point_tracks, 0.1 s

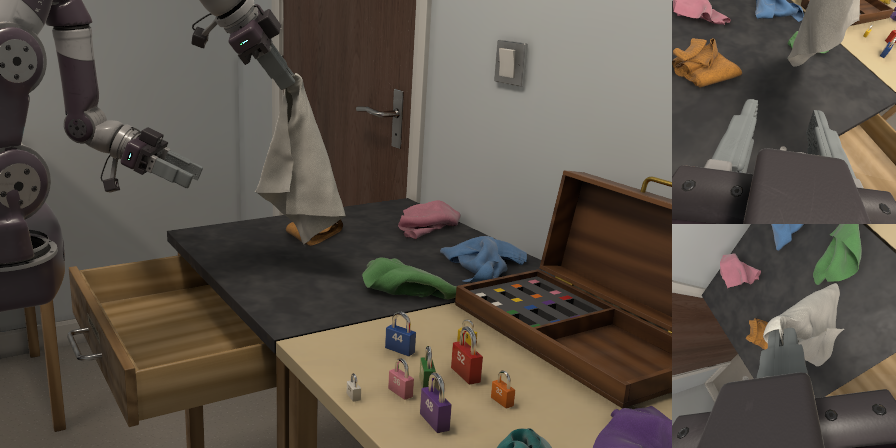R -88 -249 1319, 53 66 53, -3 64 -77, 2. L -281 -94 1480, 90 44 1, -14 31 -94, 50. Base. Camera 1363, 2 -95 -31
0: (242.5, 21.6, 1.255)
1: (284.4, 74.5, 1.327)
2: (283.4, 80.9, 1.311)
10: (133.0, 146.7, 1.478)
11: (183.2, 178.9, 1.447)
12: (194.8, 169.8, 1.513)
base: (0.000, 0.000, 0.000)

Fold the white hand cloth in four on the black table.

0: (244.2, 21.8, 1.258)
1: (286.9, 74.0, 1.329)
2: (284.4, 81.0, 1.314)
10: (133.6, 148.5, 1.472)
11: (185.1, 179.8, 1.442)
12: (196.0, 170.5, 1.508)
